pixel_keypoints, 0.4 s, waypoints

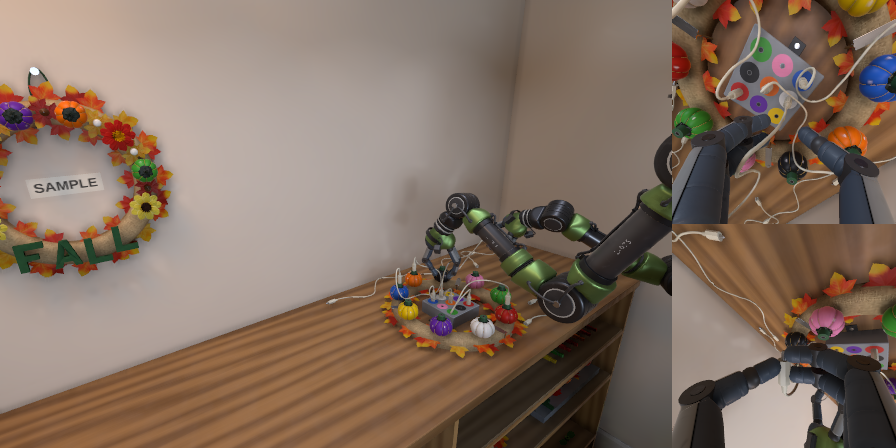R 523 75 1207, -58 65 50, 7 65 -76, 5, tips 0 -12 128, 12 9 130, -12 11 130. L 340 153 1119, 16 93 32, -88 -2 48, 30, tips 0 24 146, 12 -23 146, -12 -23 147. Base. Camera 630, -3 -95 -31

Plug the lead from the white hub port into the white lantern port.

R669502524633518519634523526t500508496i500494497m500490494 L603465537600513549619510552t500500500i500500500m500500500 B500500500
